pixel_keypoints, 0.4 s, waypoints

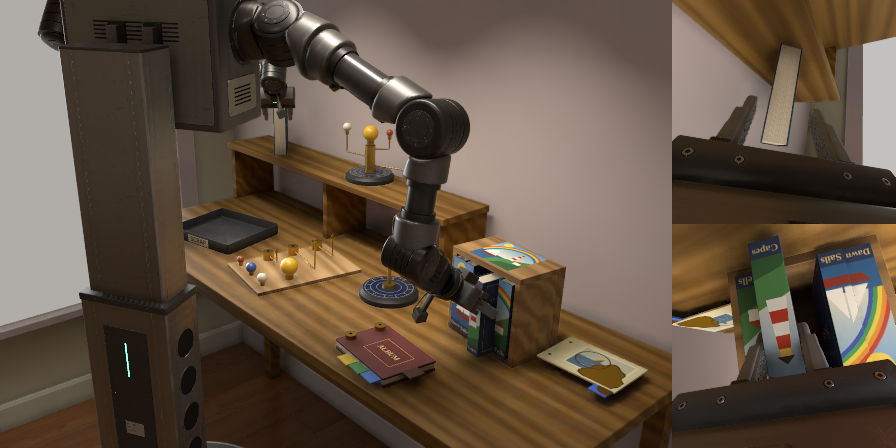R 306 175 1459, 67 44 60, -52 -30 80, 33. L -178 -333 2174, -1 42 91, -100 1 -2, 62. Base. Camera 788, 0 -94 -35

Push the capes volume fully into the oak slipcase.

R612591500656635496635616503 L439303500 B500500500
